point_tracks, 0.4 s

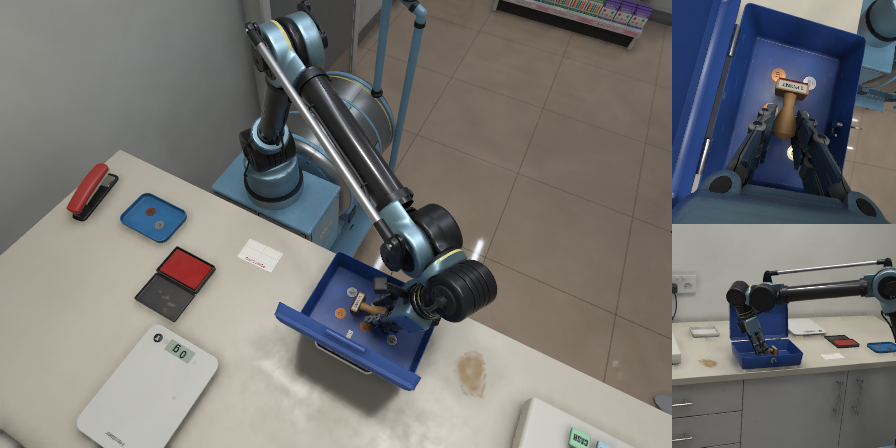R 94 185 848, -38 34 86, 47 -73 49, 30. Camera 1753, 2 -55 -84
0: (413.3, 304.1, 0.745)
1: (376.1, 324.4, 0.836)
2: (386.3, 303.9, 0.860)

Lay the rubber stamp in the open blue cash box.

0: (412.1, 306.0, 0.753)
1: (373.5, 329.8, 0.840)
2: (387.3, 302.0, 0.873)
